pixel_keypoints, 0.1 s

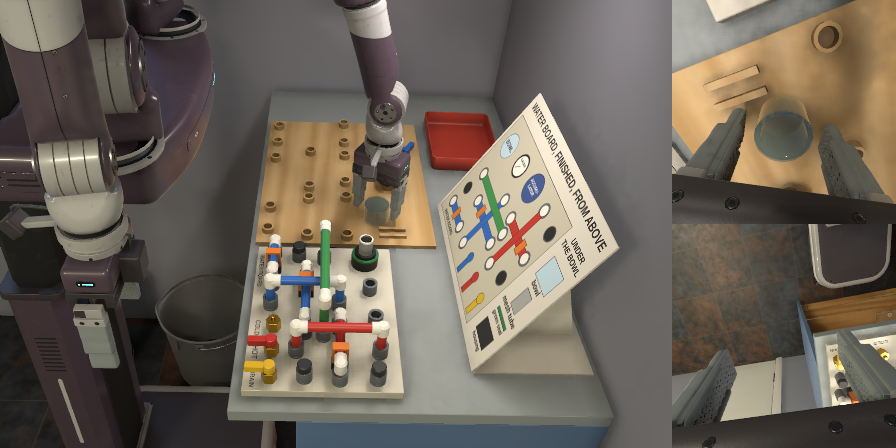R -252 112 767, -4 77 63, -1 -63 77, 94. L 79 -36 1290, -5 77 64, -87 -35 36, 68. Base. Camera 828, 4 -77 -63

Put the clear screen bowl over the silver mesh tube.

R261527500 L544397504520463503560486503 B500500500
